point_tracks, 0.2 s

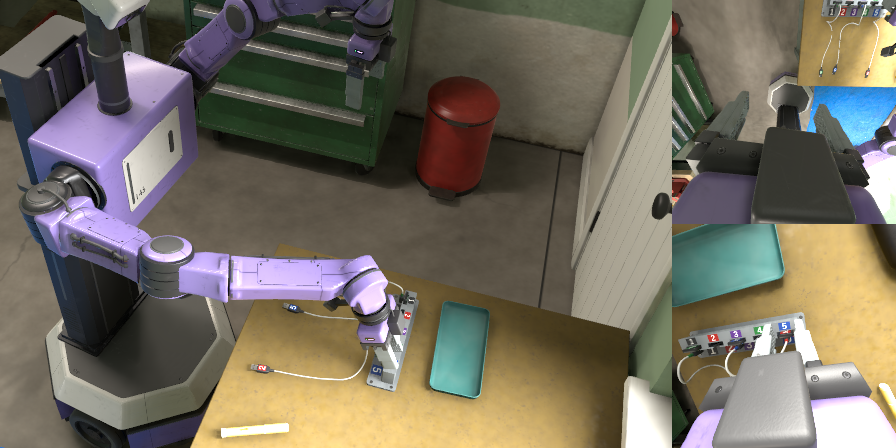R 106 248 1600, 31 71 63, -27 70 -66, 30. L 55 -259 1580, -6 68 73, -43 65 -63, 94. Camera 1407, 6 -68 -73
0: (373.5, 312.7, 1.524)
1: (393.9, 343.3, 1.616)
2: (388.0, 364.3, 1.583)
10: (370.0, 30.9, 1.492)
11: (351.7, 101.8, 1.544)
12: (376.4, 68.7, 1.616)

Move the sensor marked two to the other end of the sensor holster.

0: (373.1, 315.5, 1.530)
1: (393.5, 345.7, 1.622)
2: (387.6, 366.8, 1.589)
